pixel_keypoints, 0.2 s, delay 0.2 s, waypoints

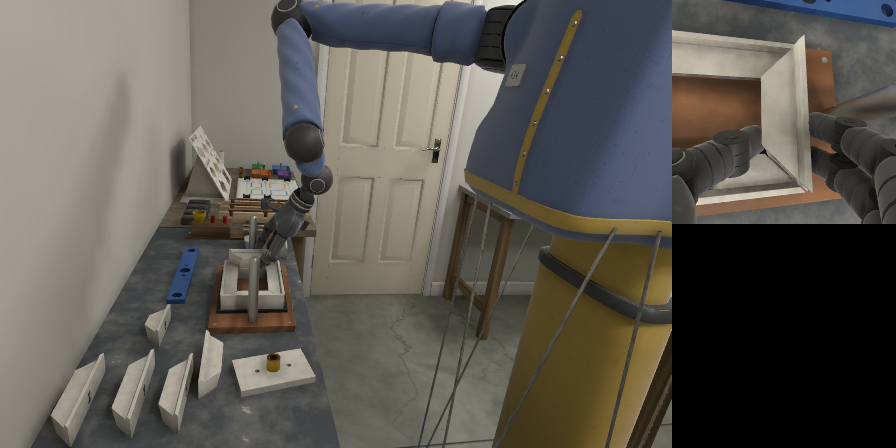R -190 82 1135, -55 72 42, -7 -54 84, 28, tips 0 -25 176, 15 25 178, -15 25 178. Camera 551, 9 -94 -33

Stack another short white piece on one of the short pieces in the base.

R450496500427550505428539495t500527488i500479492m500478492
